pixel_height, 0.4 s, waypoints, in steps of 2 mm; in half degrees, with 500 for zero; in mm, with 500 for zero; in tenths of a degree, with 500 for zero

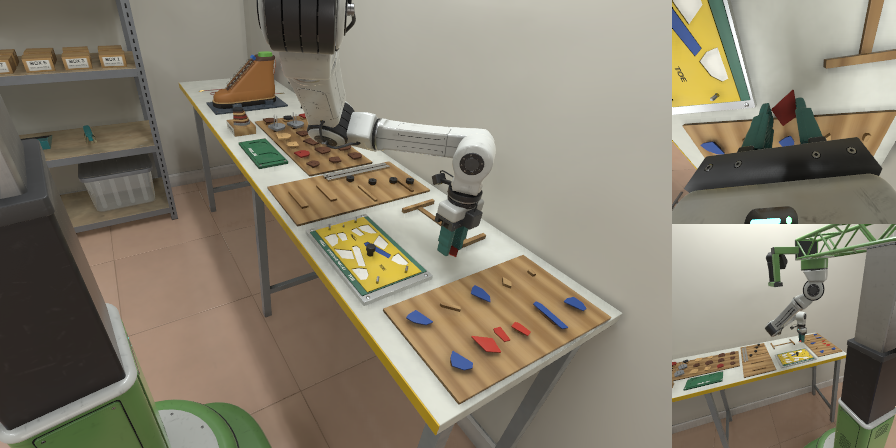R 292 530 698, 1 100 0, 83 -1 56, 33. Base. Camera 1450, 3 57 82, 100 -5 0

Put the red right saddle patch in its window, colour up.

R404232459500501501495 B500500500
